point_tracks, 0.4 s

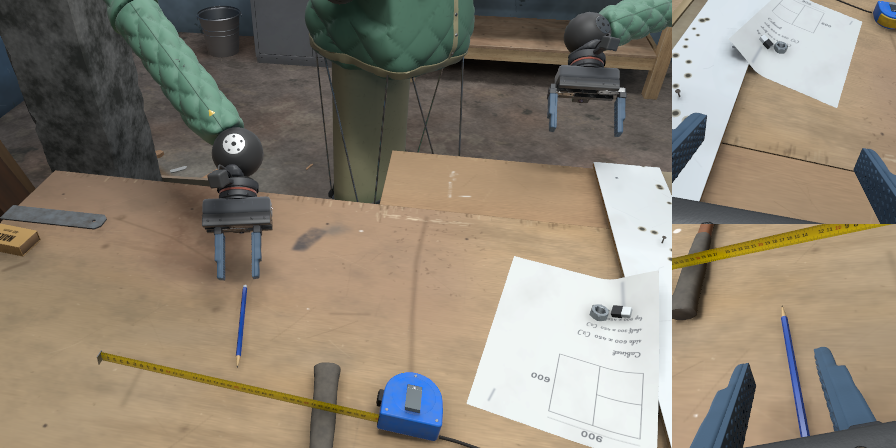R -159 78 957, 5 96 -27, -100 4 -3, 45. L 479 -187 1127, -14 94 -30, -98 -10 15, 110. Camera 732, -1 -79 -62
0: (237.1, 200.7, 0.990)
1: (257.4, 269.7, 0.958)
2: (217.5, 271.5, 0.956)
10: (585.4, 71.7, 1.163)
11: (549.4, 123.2, 1.137)
12: (620.1, 128.4, 1.117)

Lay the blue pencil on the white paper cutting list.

0: (238.8, 233.0, 0.996)
1: (256.3, 302.6, 0.965)
2: (222.8, 304.3, 0.963)
10: (585.3, 72.0, 1.163)
11: (549.2, 123.5, 1.137)
12: (620.0, 128.8, 1.117)
